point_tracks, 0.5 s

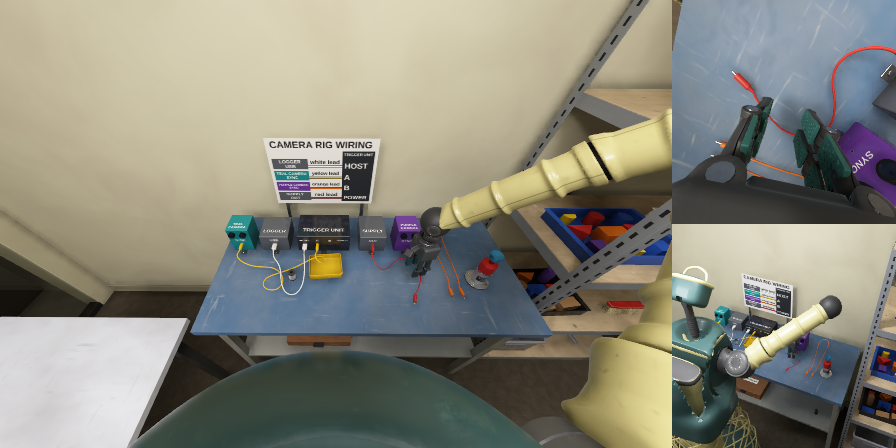R 290 155 814, 0 70 72, -22 -70 68, 40. Base. Camera 781, 0 -70 -72
0: (424.2, 244.9, 0.728)
1: (418.9, 272.6, 0.793)
2: (411.2, 259.1, 0.834)
base: (0.000, 0.000, 0.000)

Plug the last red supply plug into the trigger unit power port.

0: (425.7, 252.4, 0.709)
1: (424.0, 277.3, 0.782)
2: (408.1, 268.4, 0.808)
